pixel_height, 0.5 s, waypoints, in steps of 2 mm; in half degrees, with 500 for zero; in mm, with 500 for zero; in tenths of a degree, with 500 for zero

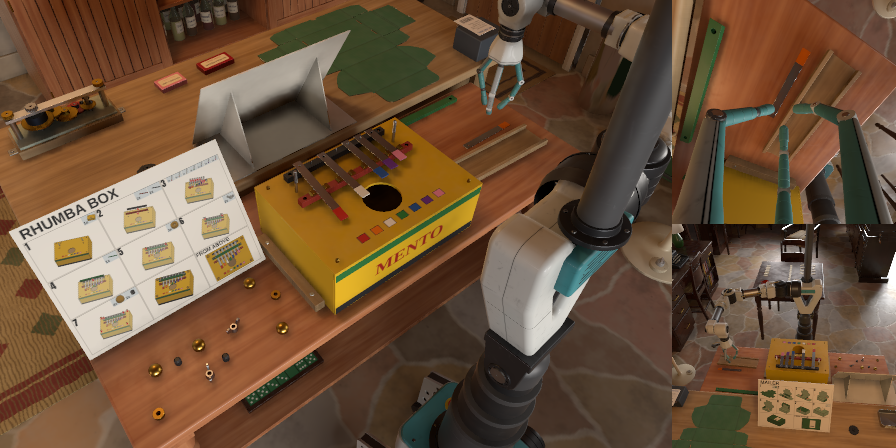R 426 879 1189, 0 100 -1, 58 -1 -82, 33, tips 0 -23 200, 20 11 200, -20 11 200. Base. Camera 1759, 0 76 66, 100 0 0

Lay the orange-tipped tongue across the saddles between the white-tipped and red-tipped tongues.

R486128397501497500501t500499500i502501500m499501500 B500500500
